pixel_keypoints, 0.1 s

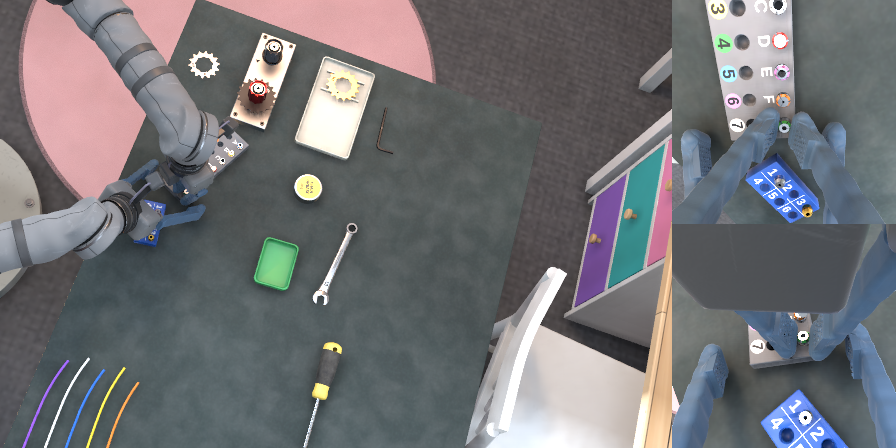R -297 -61 1636, 38 -27 89, 72 68 -10, 105. L -274 -59 1634, -18 32 93, 56 81 -18, 10. Camera 1576, 18 -32 -93

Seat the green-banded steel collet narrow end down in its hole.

R300473500 L351410497353457497346440497
